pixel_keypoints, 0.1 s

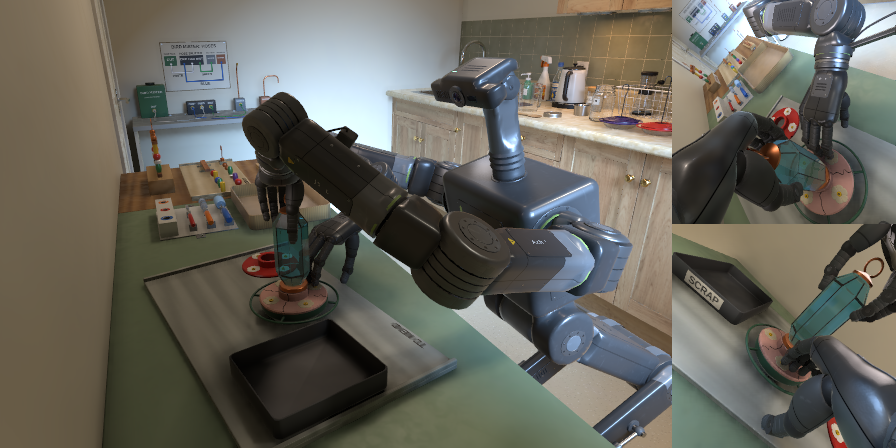R -12 105 930, -21 97 14, -69 -5 -72, 68, tips 15 6 124, 21 90 125, 4 88 125, -12 89 122, -28 91 109. L -76 8 827, 2 93 36, 13 36 -93, 52, tips 15 -16 124, 22 -82 125, 4 -83 125, -12 -81 122, -28 -83 110. Base. Camera 1332, -2 -93 -37

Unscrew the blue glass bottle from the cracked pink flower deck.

R506494499508581499479584504t500500500i500493500m500500500r500499500l500500500 L451403501463512516448497488t503471493i499522497m500511499r500505500l500507500 B500500500
